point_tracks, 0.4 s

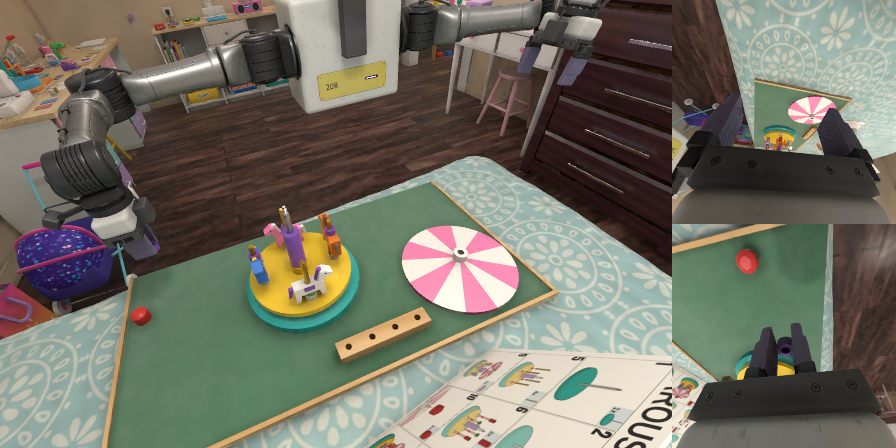R -365 42 572, 9 73 68, -36 -61 70, 20. L 462 -334 663, -13 78 61, 40 60 -69, 94. Base. Camera 542, -9 -73 -68
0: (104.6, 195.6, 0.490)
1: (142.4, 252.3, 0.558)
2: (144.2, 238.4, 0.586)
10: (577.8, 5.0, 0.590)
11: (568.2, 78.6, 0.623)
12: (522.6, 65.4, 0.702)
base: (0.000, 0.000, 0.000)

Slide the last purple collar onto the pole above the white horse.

0: (128.0, 172.6, 0.437)
1: (166.9, 236.1, 0.509)
2: (167.3, 225.5, 0.530)
10: (578.1, 4.8, 0.589)
11: (568.4, 78.4, 0.623)
12: (522.8, 65.2, 0.702)
